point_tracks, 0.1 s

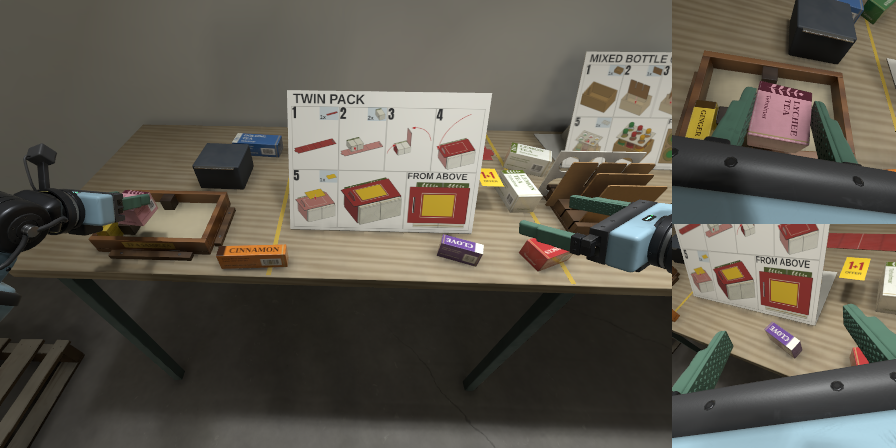R 336 -13 469, -43 -26 86, 88 -34 33, 110. L -405 -50 596, 13 -22 97, 99 9 -11, 54. Base. Head 0 46. Camera 528, 0 -70 -72
0: (659.6, 238.5, 0.365)
1: (525.7, 229.2, 0.447)
2: (580.1, 200.8, 0.490)
10: (67.3, 208.0, 0.480)
11: (144.7, 199.0, 0.592)
12: (110.0, 196.1, 0.600)
base: (0.000, 0.000, 0.000)
head: (0.001, 0.802)

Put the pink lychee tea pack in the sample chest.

0: (659.7, 238.5, 0.365)
1: (525.7, 229.1, 0.447)
2: (580.2, 200.8, 0.490)
10: (58.2, 203.1, 0.501)
11: (131.6, 194.3, 0.615)
12: (97.6, 193.2, 0.620)
head: (-0.002, 0.802)
